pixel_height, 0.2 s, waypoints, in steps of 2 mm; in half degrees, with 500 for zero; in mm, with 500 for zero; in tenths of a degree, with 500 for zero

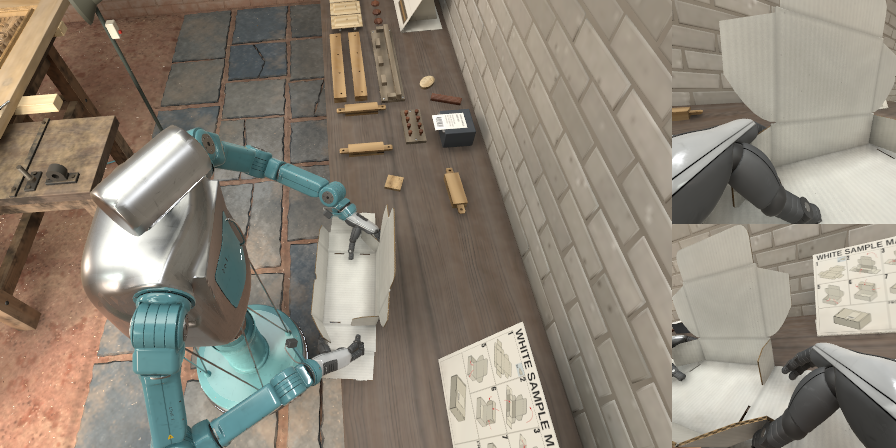R -59 1180 395, 7 65 76, 100 0 -8, 84, tips 15 -3 124, 21 96 126, 4 97 125. L 28 1201 667, 1 68 -73, -99 12 9, 87, tips 21 4 124, 21 -97 125, 4 -97 125. Base. Camera 2058, -5 83 55, 100 6 0

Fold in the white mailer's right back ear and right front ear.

R344335439500494500499t500500500i500500501m500500500 L366257420503500496485t470489497i500500500m500500500 B500500500
